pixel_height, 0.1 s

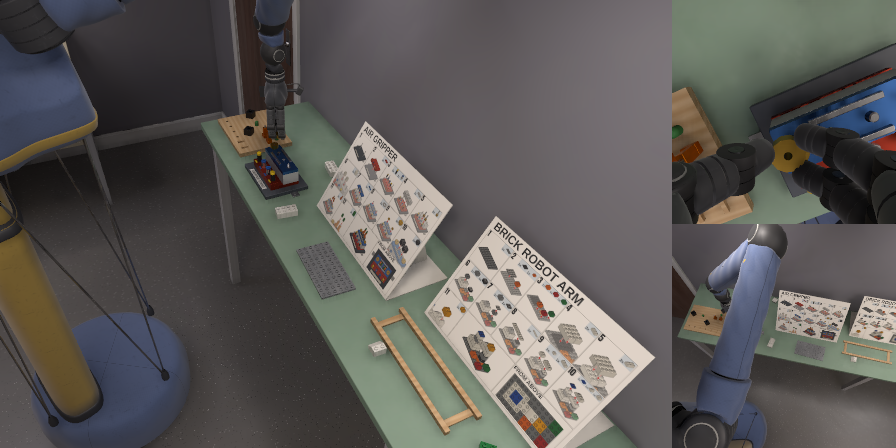R -156 871 1482, 2 100 0, -1 0 -100, 13, tips 0 -19 176, 15 17 178, -15 18 178. Base. Camera 1004, 2 65 76, 100 -4 0

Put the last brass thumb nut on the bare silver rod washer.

R279134136499457500487t500513495i500489496m500491497 B500500500
